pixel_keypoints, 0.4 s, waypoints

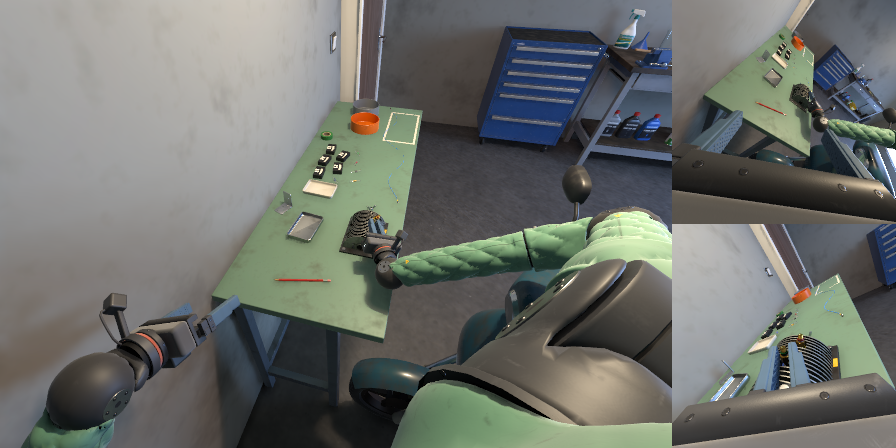R 125 -1 1040, -13 -67 73, 94 15 31, 14. L -238 153 589, 33 -27 91, 90 -22 -39, 110. Camera 798, 0 -72 -69

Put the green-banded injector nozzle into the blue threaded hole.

R543539500533498505539500500 L317681500399615499347627500
